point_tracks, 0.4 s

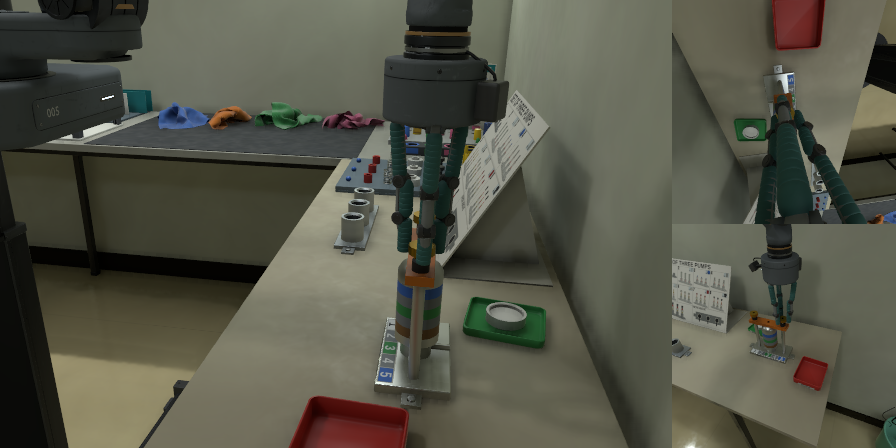R 95 22 626, -1 94 35, -90 15 -42, 27. Base. Camera 429, 1 -93 -36
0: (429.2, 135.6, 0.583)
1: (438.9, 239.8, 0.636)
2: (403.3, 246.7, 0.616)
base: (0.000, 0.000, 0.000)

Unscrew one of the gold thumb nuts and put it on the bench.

0: (429.2, 135.0, 0.582)
1: (421.3, 236.1, 0.643)
2: (421.6, 249.3, 0.608)
